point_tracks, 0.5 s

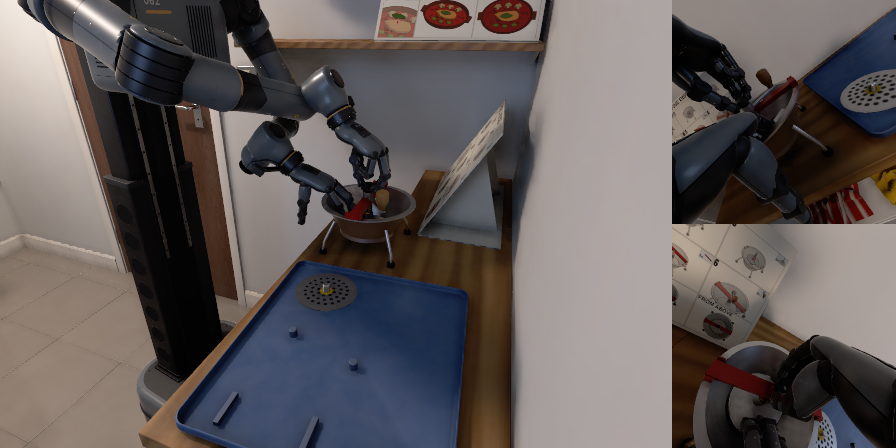R 72 -92 875, 0 88 47, 83 27 -49, 20, tips 18 30 123, 25 64 123, 6 68 124, -14 43 57. L -26 -12 927, 17 90 40, -94 4 33, 96, tips 17 13 122, 29 -106 123, 6 -107 124, -18 -107 121. Base. Camera 467, -1 -89 -45
0: (369.7, 127.8, 0.818)
1: (359.5, 179.7, 0.885)
2: (375.2, 183.5, 0.865)
3: (0.018, 0.030, 0.123)
4: (0.025, 0.064, 0.123)
5: (0.006, 0.068, 0.124)
6: (-0.014, 0.043, 0.057)
10: (314.1, 169.2, 0.880)
11: (301.2, 218.9, 0.946)
12: (347.3, 216.9, 0.909)
13: (0.017, 0.013, 0.122)
14: (0.029, -0.106, 0.123)
15: (0.006, -0.107, 0.124)
16: (-0.018, -0.107, 0.121)
base: (0.000, 0.000, 0.000)

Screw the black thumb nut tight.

0: (370.7, 127.6, 0.815)
1: (367.3, 179.6, 0.882)
2: (369.3, 183.9, 0.860)
3: (0.019, 0.049, 0.116)
4: (0.025, 0.059, 0.122)
5: (0.006, 0.056, 0.120)
10: (315.7, 172.1, 0.883)
11: (301.2, 220.6, 0.950)
12: (347.3, 220.3, 0.914)
15: (0.006, -0.101, 0.127)
